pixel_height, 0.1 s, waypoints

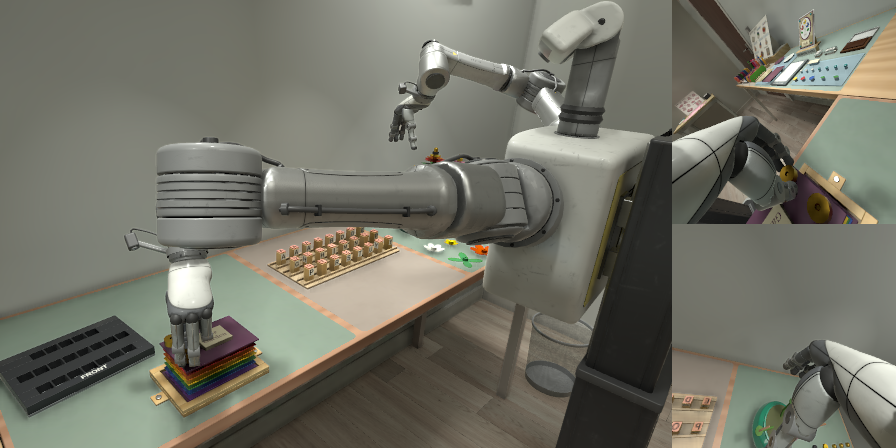R 210 251 1354, 0 100 0, -31 0 95, 104, tips 9 -10 133, 25 112 135, 7 113 135, -11 113 131. L -221 474 617, 1 100 0, -35 0 94, 21, tips 15 -31 134, 26 -67 135, 7 -69 136, -11 -47 60. Base. Camera 569, 2 36 93, 100 -5 0

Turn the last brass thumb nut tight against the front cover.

R401140318500499500500 L186350095500453501512t499505500i499491500m500495500r500501505 B500500500
